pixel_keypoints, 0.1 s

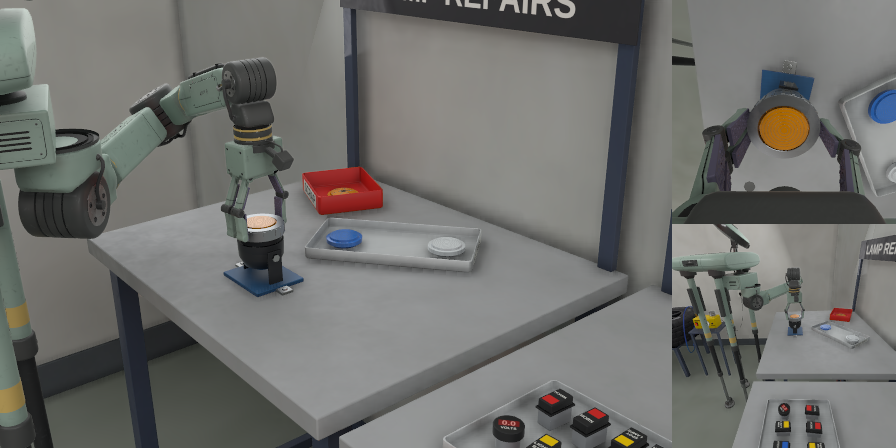R -131 -1 1394, 3 93 36, 71 -28 65, 83. Base. Camera 615, -3 -93 -37

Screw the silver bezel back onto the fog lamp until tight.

R418398500395512498449484503 B500500500
